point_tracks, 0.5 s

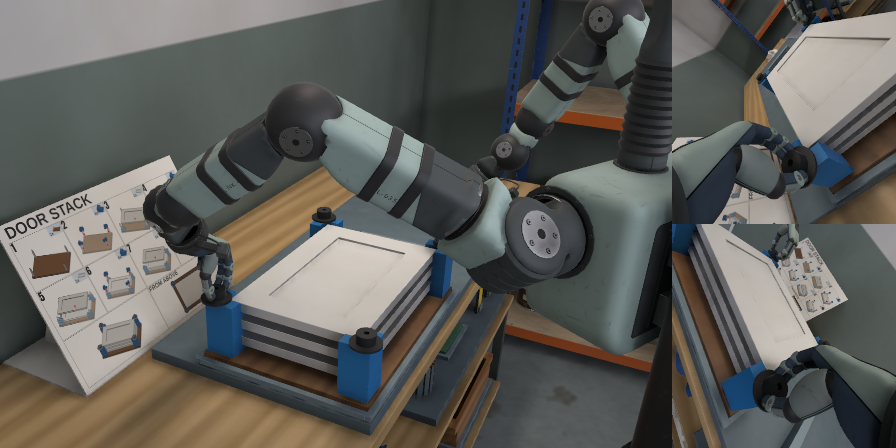R 218 25 1341, -4 91 41, -100 -7 7, 26, tips 13 20 104, 20 59 105, 5 60 105, -8 36 47. L -197 105 1125, -2 92 40, -32 37 -87, 26, tips 15 -20 104, 20 -58 105, 5 -59 105, -8 -36 47. Base. Camera 716, 3 -91 -41
0: (453.5, 178.2, 1.291)
1: (458.7, 236.5, 1.339)
2: (434.8, 234.8, 1.342)
3: (0.013, 0.020, 0.104)
4: (0.020, 0.059, 0.105)
5: (0.005, 0.060, 0.105)
6: (-0.008, 0.036, 0.047)
10: (210.5, 219.6, 1.077)
11: (207.8, 293.4, 1.105)
12: (221.2, 280.6, 1.145)
13: (0.015, -0.020, 0.104)
14: (0.020, -0.058, 0.105)
15: (0.005, -0.059, 0.105)
16: (-0.008, -0.036, 0.047)
base: (0.000, 0.000, 0.000)

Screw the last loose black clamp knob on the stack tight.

0: (453.2, 178.0, 1.292)
1: (455.2, 231.8, 1.359)
2: (437.9, 239.2, 1.325)
3: (0.013, 0.017, 0.104)
4: (0.020, 0.064, 0.105)
5: (0.005, 0.063, 0.105)
10: (210.1, 219.3, 1.079)
11: (219.4, 293.4, 1.106)
12: (209.5, 279.4, 1.148)
13: (0.014, -0.016, 0.104)
14: (0.019, -0.060, 0.105)
15: (0.005, -0.062, 0.105)
16: (-0.008, -0.035, 0.048)
